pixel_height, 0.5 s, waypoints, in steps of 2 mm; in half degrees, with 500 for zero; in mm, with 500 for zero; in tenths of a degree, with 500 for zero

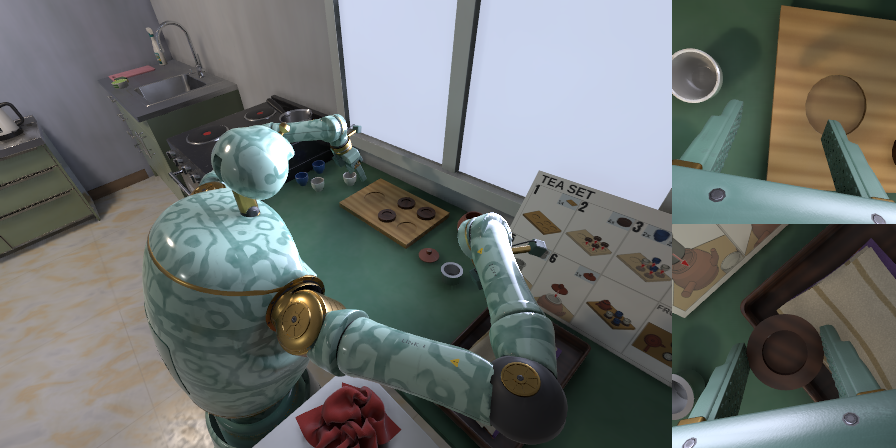R 292 637 475, 34 94 7, 21 0 -98, 58. L -1 639 1044, 30 94 17, 53 -2 -85, 66. Base. Camera 1519, -8 64 77, 99 12 0

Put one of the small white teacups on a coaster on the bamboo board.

R439247439500461501490 L350166439500494500500 B500500500
